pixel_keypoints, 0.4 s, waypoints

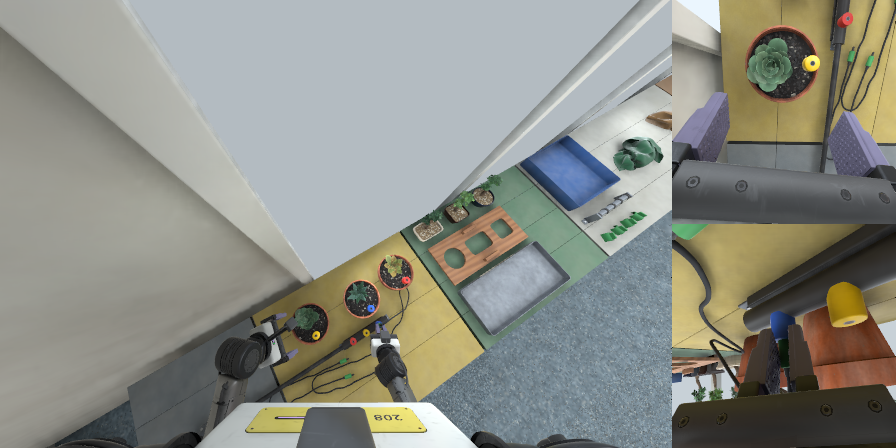R 171 409 863, 0 -26 96, -100 0 0, 12. L -150 325 657, 38 17 91, 39 86 -32, 94. Base. Head 0 69. Camera 1023, 0 -36 -93

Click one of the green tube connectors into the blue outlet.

R550694502546657502541656502 L420684499454694499442635499 B500500500
